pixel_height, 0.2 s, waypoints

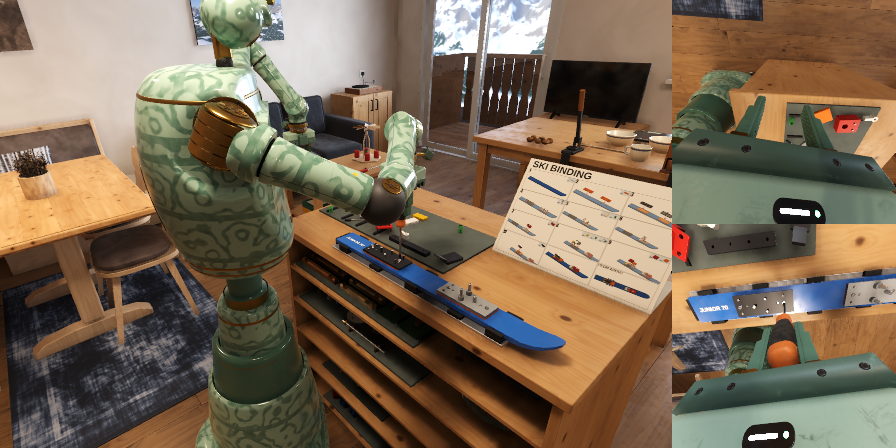R 155 446 988, 1 100 0, 71 0 -70, 29. L -153 469 1503, 0 100 0, 88 0 47, 50. Base. Camera 653, -2 44 90, 100 4 0

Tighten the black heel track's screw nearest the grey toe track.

R400208206500447500492 L300162184
